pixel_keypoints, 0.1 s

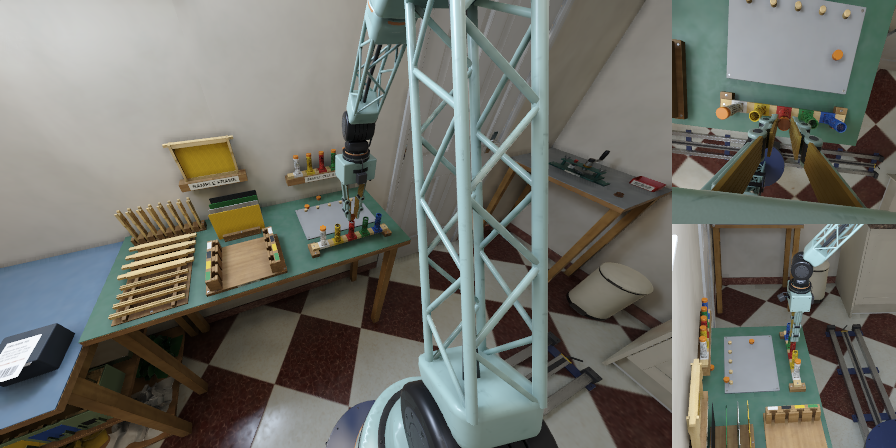R 66 -44 901, 0 75 66, 93 -24 27, 24. Camera 710, 0 -76 -66

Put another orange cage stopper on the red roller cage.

R517446506511485507519482503
